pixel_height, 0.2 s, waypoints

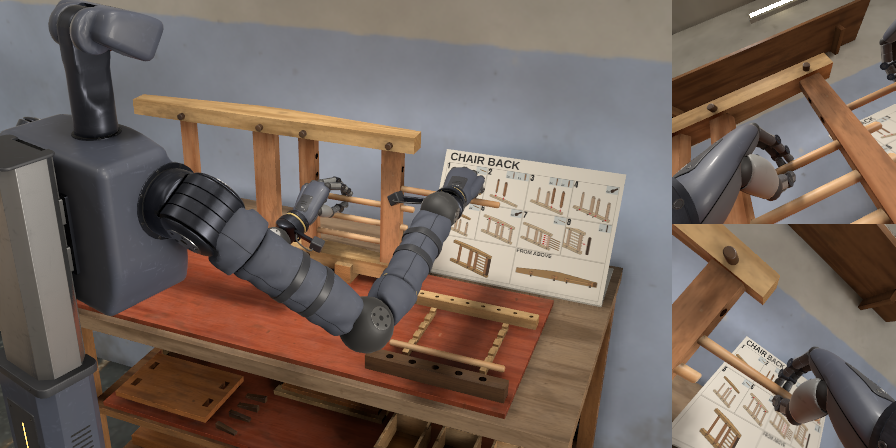R 262 742 1657, 29 71 65, 29 -71 64, 10, tips 15 34 124, 23 59 125, 6 59 125, -10 42 56, -22 42 51. L 11 790 1769, 65 33 68, -15 94 -31, 10, tips 15 -34 124, 23 -59 125, 6 -59 126, -10 -42 57, -22 -41 52. Base. Camera 1000, 0 43 90, 100 1 0

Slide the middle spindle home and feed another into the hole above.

R452195259500500500490t501511497i499495498m500495498r500500500l500500500 L340197210500500500490t501494498i499504499m500505499r500500500l500500500 B500500500
